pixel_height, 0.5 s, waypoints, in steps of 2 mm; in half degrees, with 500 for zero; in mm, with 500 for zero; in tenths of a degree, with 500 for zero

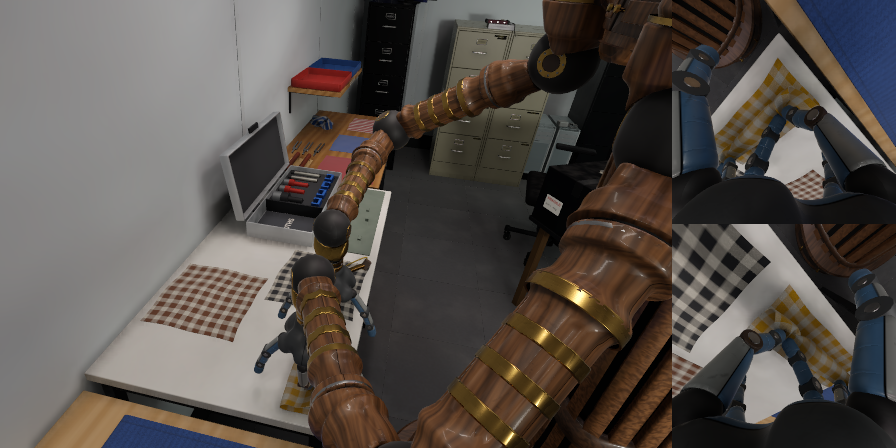R 19 755 740, 0 100 0, -21 0 -98, 0, tips 0 -10 180, 116 0 177, 0 9 180, -116 0 177. L -14 755 573, 0 100 -1, -21 0 -98, 0, tips 0 9 180, 116 0 177, 0 -9 179, -115 0 177. Base. Camera 1640, 3 53 85, 100 -6 0

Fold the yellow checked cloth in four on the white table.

R329326436500500500501t500523485i500500500m500469478r500500499 L312382436500500500500t500477485i500500500m500532477r500500500 B500500500
